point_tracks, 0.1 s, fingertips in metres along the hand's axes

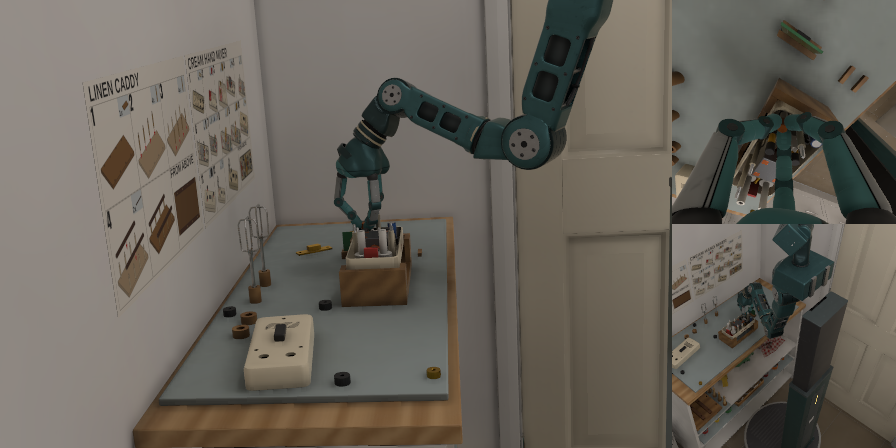R 55 -4 1657, 5 97 23, 99 -2 -13, 6, tips 0 -12 151, 8 5 151, -10 6 151. Base. Camera 527, -8 -96 -25
0: (361.7, 158.4, 1.629)
1: (357.5, 221.2, 1.658)
2: (371.1, 221.0, 1.655)
3 thumb: (0.000, -0.012, 0.151)
4 index: (0.008, 0.005, 0.151)
5 middle: (-0.010, 0.006, 0.151)
base: (0.000, 0.000, 0.000)

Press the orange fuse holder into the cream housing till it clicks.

0: (361.8, 165.3, 1.632)
1: (353.2, 228.0, 1.663)
2: (376.4, 227.4, 1.657)
3 thumb: (0.000, 0.013, 0.135)
4 index: (-0.022, -0.012, 0.125)
5 middle: (0.021, -0.012, 0.125)
